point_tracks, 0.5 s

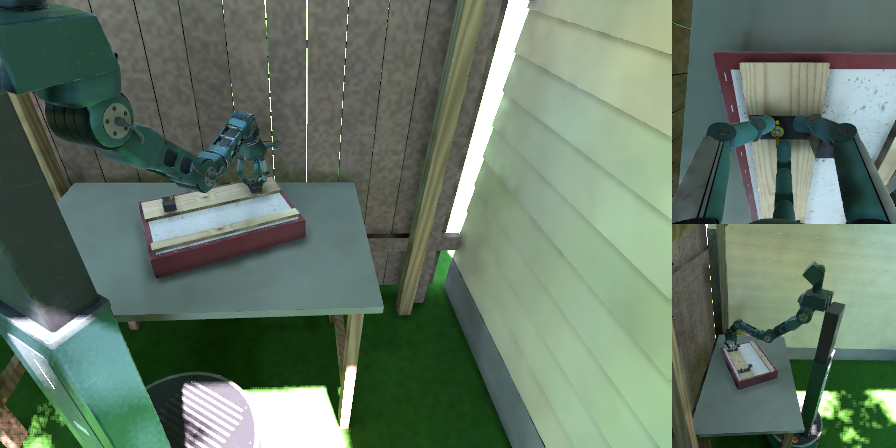R -286 -156 1383, -2 84 55, -4 55 -84, 28, tips 0 -22 152, 18 11 152, -20 12 153. Base. Camera 819, 5 -80 -59
0: (250.9, 147.2, 1.317)
1: (255.7, 176.1, 1.403)
2: (252.9, 182.2, 1.363)
3: (0.000, -0.022, 0.152)
4: (0.018, 0.011, 0.152)
5: (-0.020, 0.012, 0.153)
base: (0.000, 0.000, 0.000)

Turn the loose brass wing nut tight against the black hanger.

0: (251.7, 143.7, 1.307)
1: (251.6, 172.3, 1.393)
2: (257.2, 178.0, 1.362)
3: (0.000, -0.021, 0.152)
5: (-0.020, 0.011, 0.153)
